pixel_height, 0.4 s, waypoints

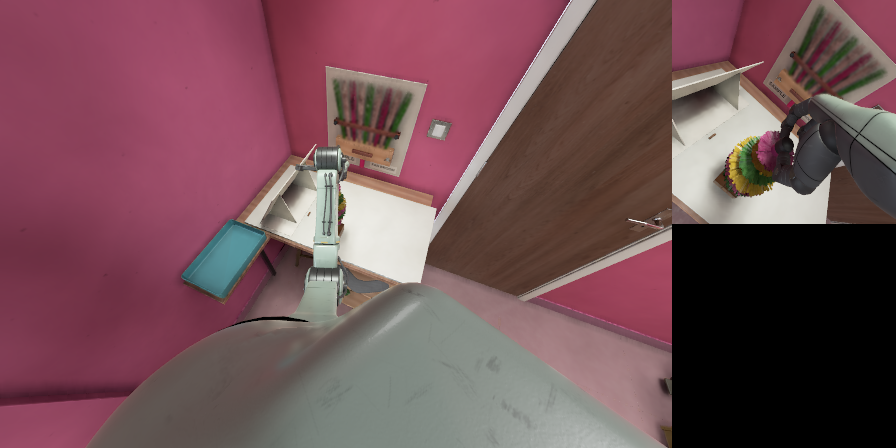R -12 636 627, 0 100 1, 23 -1 97, 8, tips 20 36 129, 31 74 130, 8 54 76, -14 52 67. Base. Head -49 55. Camera 997, 0 82 57, 100 0 0

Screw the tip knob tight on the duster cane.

R332185361499520499492t512521489i497480488m500500501r500500500 B500500500
